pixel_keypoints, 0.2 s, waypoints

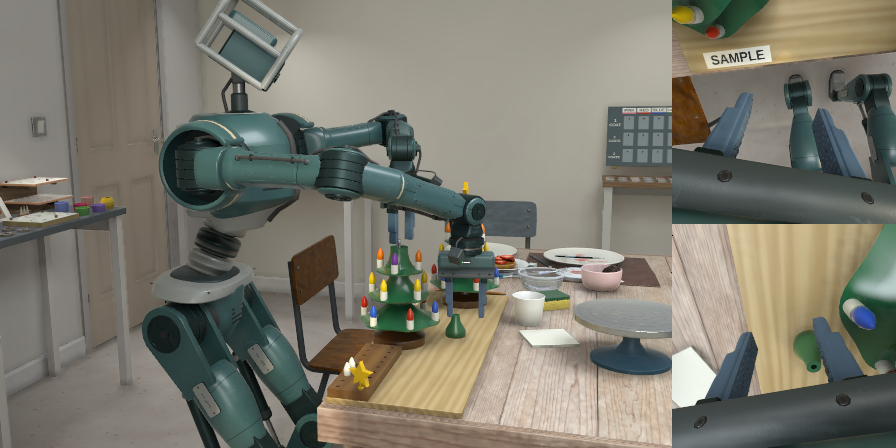R 264 177 1554, 2 98 18, -98 -1 17, 52. L 156 30 1811, 1 98 18, -62 15 -77, 55. Base. Camera 535, -2 -98 -18

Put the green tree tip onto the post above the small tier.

R626539505643626502609623508
